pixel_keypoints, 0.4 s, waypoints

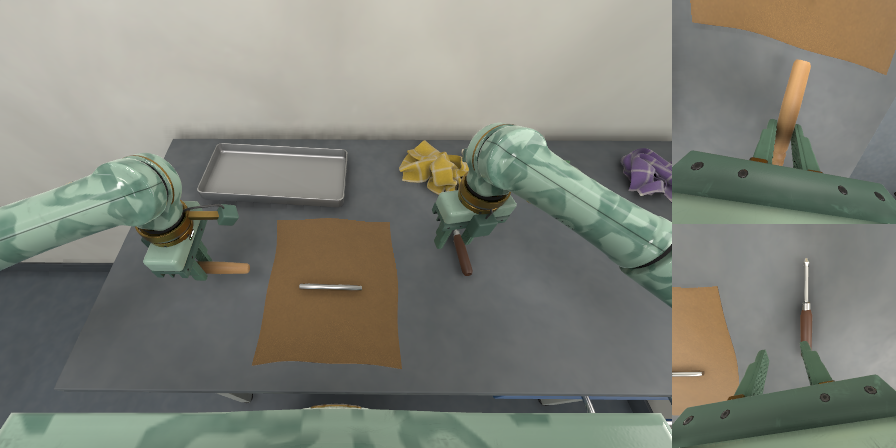R 221 29 571, 0 57 82, 99 -14 10, 44. L -239 77 541, 0 57 82, -3 82 -57, 21. Base. Head 0 55. Camera 1417, 0 -57 -82

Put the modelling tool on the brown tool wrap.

R657460547614520545648520533 L336506499363576503368549497 B500500501
